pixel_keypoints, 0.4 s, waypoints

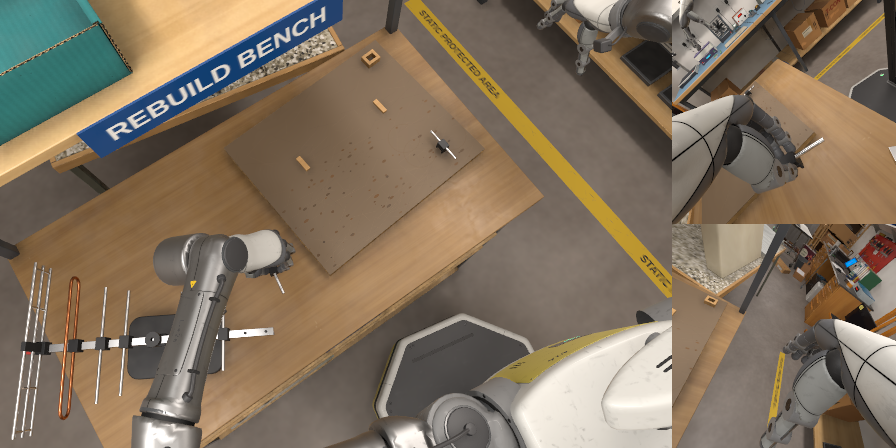R 442 -348 975, 0 30 95, -39 -88 28, 104, tips 9 -10 133, 25 112 135, 7 113 135, -11 113 131. L -124 83 962, -1 29 96, -90 41 -13, 12, tips 16 -36 134, 26 -65 136, 6 -65 135, -11 -45 61. Base. Camera 1098, 0 -30 -95

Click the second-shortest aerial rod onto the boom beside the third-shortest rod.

R753167500 L402609413409627424420623421t503476491i498512496m500511495r500499499
